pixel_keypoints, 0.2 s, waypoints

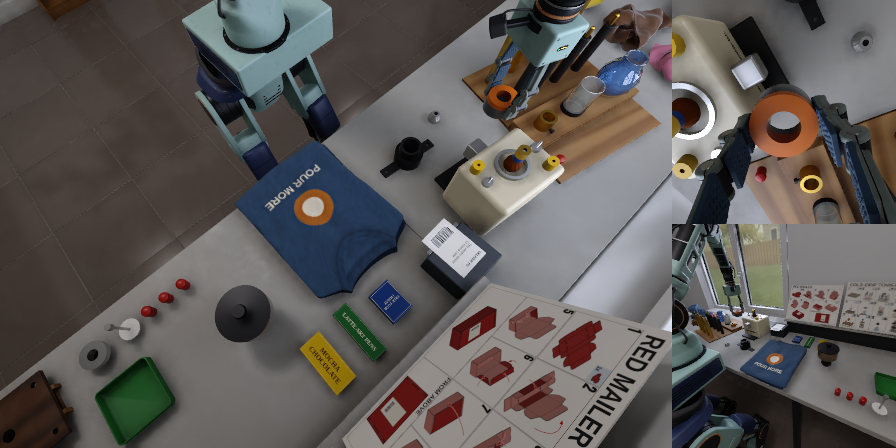R 338 -256 662, 4 37 93, -36 -86 36, 57. Base. Camera 759, -4 -36 -93

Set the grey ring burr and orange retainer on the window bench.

R677222569659314561644280555 B500500500
